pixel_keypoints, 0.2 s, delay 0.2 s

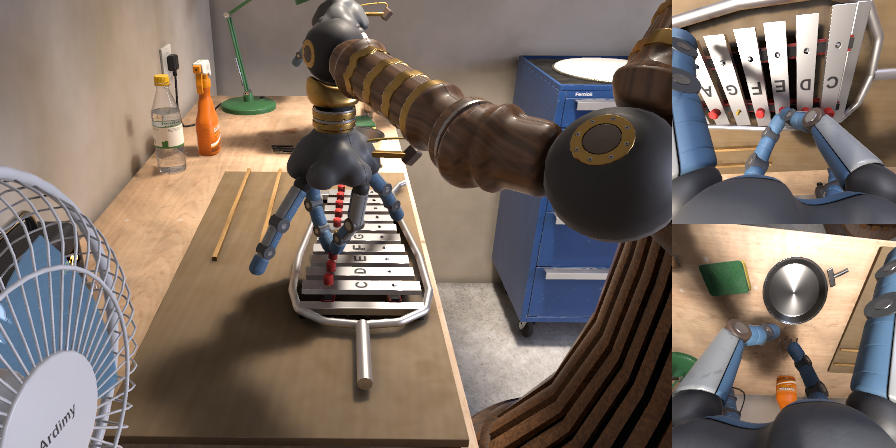R 9 -354 1441, 0 90 44, -66 33 -68, 23, tips 0 -21 179, 143 0 160, 0 21 179, -145 0 158. L -3 28 903, 0 90 44, 64 34 -69, 0, tips 0 4 178, 134 0 167, -1 -10 180, -136 0 166. Base. Camera 499, 0 -90 -44

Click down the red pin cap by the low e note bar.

R502203500509279502495283498t500500500i504500496m500500500r500500500 L495417502501532500491524503t500496498i503500498m501510495r498500498 B500500500
